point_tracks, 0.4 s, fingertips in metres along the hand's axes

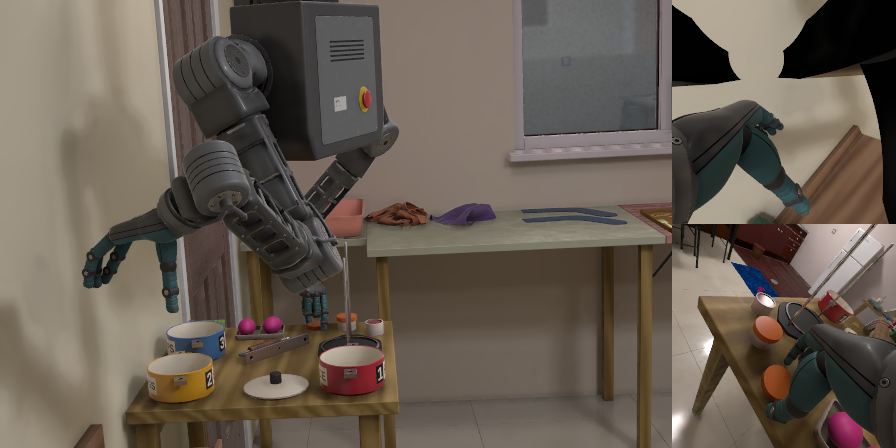R -49 241 2247, 7 99 16, 47 11 -88, 42, tips 15 8 124, 15 85 125, 6 43 74, -10 40 66. L -273 91 1251, -19 93 30, 89 30 -35, 96, tips 15 12 123, 21 -106 124, 4 -106 125, -12 -107 122. Base. Camera 671, -6 -98 -19
0: (311.5, 273.5, 2.228)
1: (309.4, 318.6, 2.274)
2: (320.6, 323.6, 2.220)
3 thumb: (0.015, 0.008, 0.124)
4 index: (0.015, 0.085, 0.125)
5 middle: (0.006, 0.043, 0.074)
6 ring: (-0.010, 0.040, 0.066)
10: (147.0, 207.2, 1.215)
11: (170.7, 303.2, 1.230)
12: (102.1, 276.1, 1.272)
13 thumb: (0.015, 0.012, 0.123)
14 index: (0.021, -0.106, 0.124)
15 middle: (0.004, -0.106, 0.125)
16 ring: (-0.012, -0.107, 0.122)
base: (0.000, 0.000, 0.000)

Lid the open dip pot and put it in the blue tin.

0: (311.6, 274.4, 2.230)
1: (309.6, 319.4, 2.276)
2: (320.8, 324.5, 2.221)
3 thumb: (0.015, 0.008, 0.125)
4 index: (0.015, 0.086, 0.125)
10: (147.1, 207.2, 1.215)
11: (170.8, 303.3, 1.231)
12: (102.2, 276.1, 1.272)
